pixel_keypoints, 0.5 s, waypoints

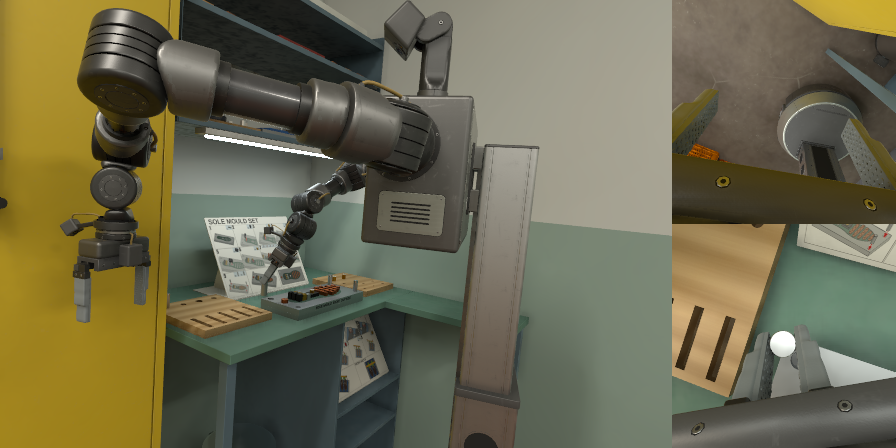R -225 176 1362, -57 82 12, 10 -8 99, 20. L -392 144 754, -8 99 9, 33 -6 94, 110. Base. Camera 409, 8 -99 -9

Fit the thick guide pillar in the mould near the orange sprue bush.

R456538504435585512437583497 L281520500 B500500500
